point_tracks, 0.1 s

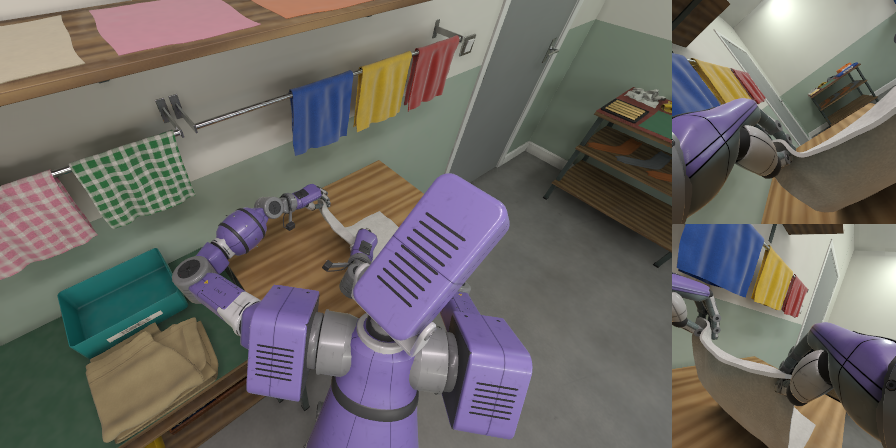R 70 53 1051, -6 3 100, 44 -90 5, 0, tips 16 42 122, 20 56 125, 4 58 125, -13 50 122. L -44 -64 1149, 42 28 86, -66 75 8, 0, tips 17 -49 121, 25 -58 126, 4 -54 124, -13 -50 122. Base. Camera 1052, 2 -66 -75
0: (362.3, 240.7, 0.931)
1: (355.4, 242.5, 1.050)
2: (358.1, 236.8, 1.051)
3: (0.016, 0.042, 0.122)
4: (0.020, 0.056, 0.125)
5: (0.004, 0.058, 0.125)
6: (-0.013, 0.050, 0.122)
10: (305.3, 192.2, 1.046)
11: (320.6, 206.8, 1.150)
12: (324.3, 202.4, 1.149)
13: (0.017, -0.049, 0.121)
14: (0.025, -0.058, 0.126)
15: (0.004, -0.054, 0.124)
16: (-0.013, -0.050, 0.122)
base: (0.000, 0.000, 0.000)

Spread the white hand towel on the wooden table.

0: (362.7, 240.6, 0.931)
1: (355.8, 242.4, 1.051)
2: (358.5, 236.7, 1.052)
3: (0.020, 0.073, 0.105)
4: (0.020, 0.033, 0.114)
5: (0.005, 0.046, 0.120)
10: (305.8, 192.1, 1.046)
11: (321.0, 206.7, 1.150)
12: (324.7, 202.4, 1.149)
13: (0.020, -0.075, 0.105)
14: (0.020, -0.035, 0.115)
15: (0.005, -0.045, 0.119)
base: (-0.021, 0.017, -0.002)
